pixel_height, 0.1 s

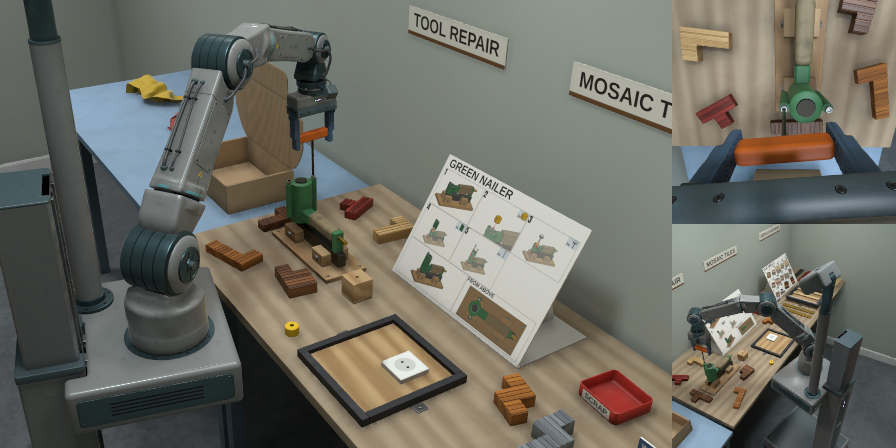R -55 720 1748, 1 100 -1, -80 0 -60, 83. Base. Camera 980, 0 48 88, 100 0 0

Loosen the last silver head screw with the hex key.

R312140258500444500490
